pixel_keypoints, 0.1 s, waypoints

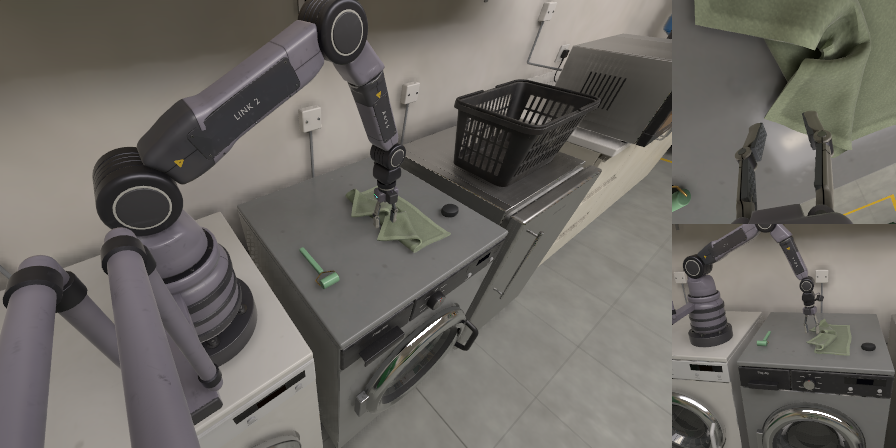R 131 -12 794, 8 73 68, 93 -31 22, 38. Camera 575, 0 -75 -66

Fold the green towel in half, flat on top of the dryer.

R545450500535508500554499500
